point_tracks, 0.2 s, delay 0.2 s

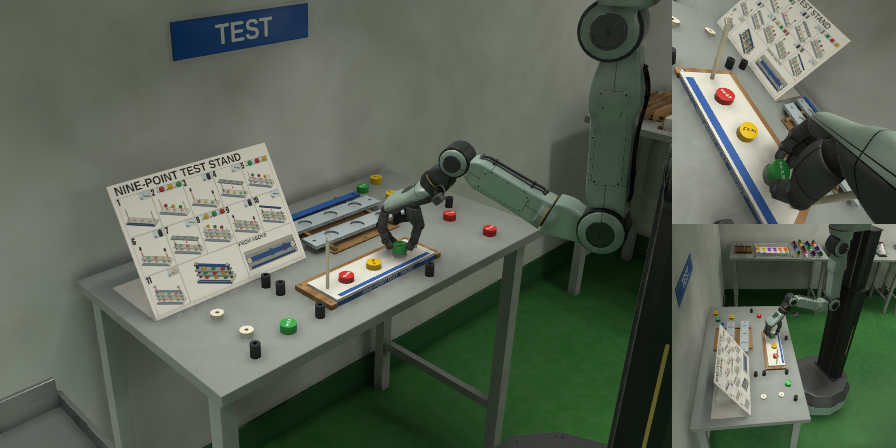R 156 44 1798, 2 88 48, -91 -17 37, 28, tips 19 32 148, 31 79 150, 8 79 150, -13 52 67. Base. Camera 863, 0 -90 -43
0: (400.5, 196.7, 1.741)
1: (408.8, 243.0, 1.789)
2: (390.2, 239.4, 1.807)
3: (0.019, 0.032, 0.148)
4: (0.031, 0.079, 0.150)
5: (0.008, 0.079, 0.150)
6: (-0.013, 0.052, 0.067)
base: (0.000, 0.000, 0.000)

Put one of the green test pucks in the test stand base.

0: (400.5, 198.2, 1.742)
1: (405.9, 243.8, 1.794)
2: (393.0, 241.3, 1.806)
3: (0.021, 0.047, 0.145)
4: (0.030, 0.071, 0.148)
5: (0.007, 0.072, 0.148)
